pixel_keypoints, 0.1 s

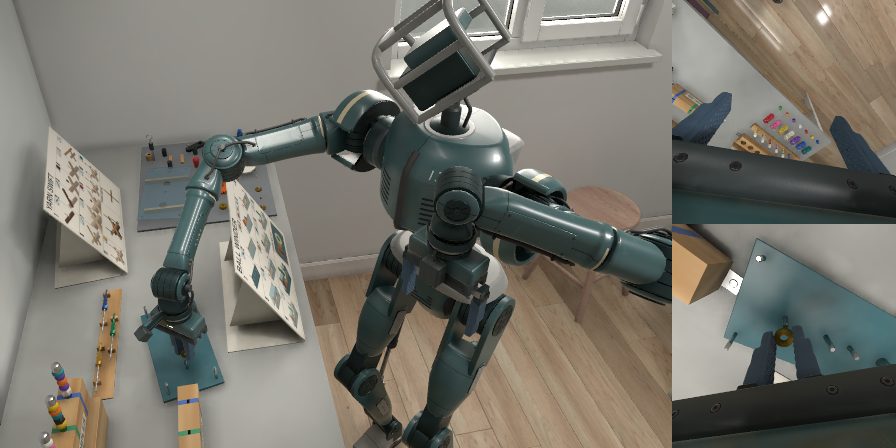R -335 282 1362, -2 77 64, -90 -30 33, 20. L 158 125 940, -2 78 63, 71 45 -54, 110. Base. Camera 1932, 2 -78 -63

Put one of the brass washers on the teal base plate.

R342638502353694504346690499 L611532500 B500500500
